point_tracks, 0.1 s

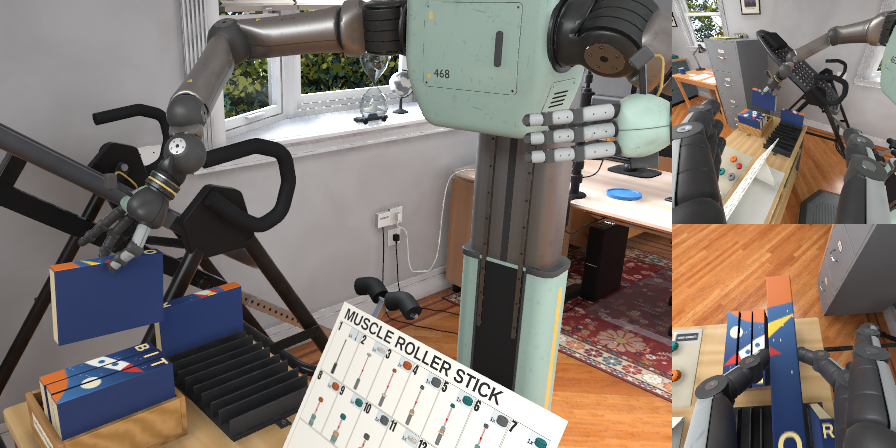R -404 64 1168, -54 83 -15, -62 -27 73, 23, tips 0 -21 144, 23 84 143, 0 19 146, -23 77 145. L 285 -124 874, -87 0 49, 48 -24 84, 126, tips 0 76 145, 23 -74 147, 0 -74 147, -23 -74 147. Base. Camera 1485, 0 -95 -33
0: (148.5, 203.3, 1.186)
1: (114.0, 262.3, 1.152)
2: (105.1, 254.9, 1.184)
3: (0.000, -0.021, 0.144)
4: (0.023, 0.084, 0.143)
5: (0.000, 0.019, 0.146)
6: (-0.023, 0.077, 0.145)
10: (647.0, 123.7, 0.814)
11: (558.4, 124.1, 0.935)
12: (535.9, 137.3, 0.812)
13: (0.000, 0.076, 0.145)
14: (0.023, -0.074, 0.147)
15: (0.000, -0.074, 0.147)
16: (-0.023, -0.074, 0.147)
base: (0.000, 0.000, 0.000)

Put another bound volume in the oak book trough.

0: (129.5, 214.4, 1.170)
1: (90.6, 272.2, 1.139)
2: (85.0, 267.1, 1.160)
3: (0.000, 0.009, 0.128)
4: (0.023, 0.088, 0.141)
5: (0.000, -0.025, 0.118)
10: (647.3, 123.7, 0.815)
11: (558.7, 124.1, 0.936)
12: (536.2, 137.1, 0.812)
